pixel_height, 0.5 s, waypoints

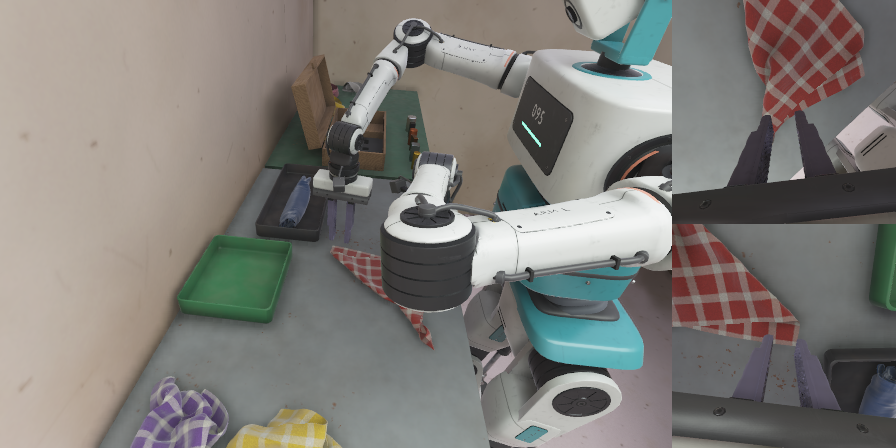R 34 576 751, 0 100 1, -96 0 28, 28. L 192 548 558, 6 100 -1, 73 -3 68, 28. Base. Camera 624, 2 58 81, 100 -4 0

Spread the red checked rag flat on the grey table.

R339234048500500500500 L434263049501465507500 B500500500
